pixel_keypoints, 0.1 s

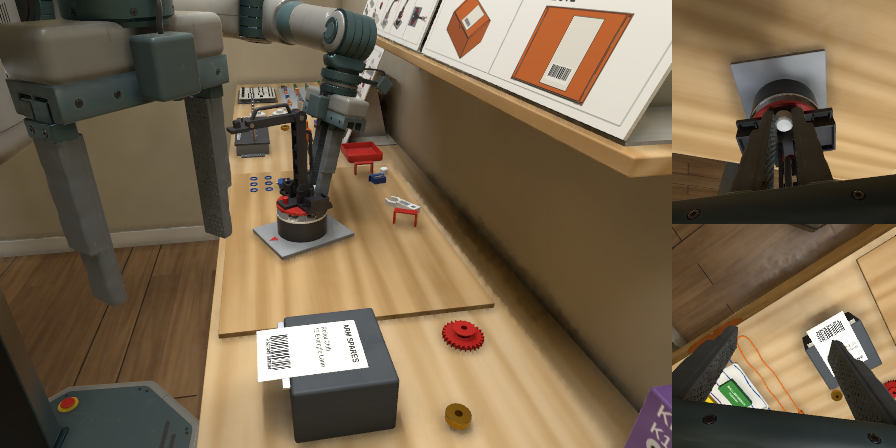R -131 20 358, 0 88 47, 51 -41 76, 97. L -33 -69 831, -22 92 33, 55 40 -73, 18. Camera 433, 0 -88 -47

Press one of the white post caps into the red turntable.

R301305500 L495342498488447492474433504
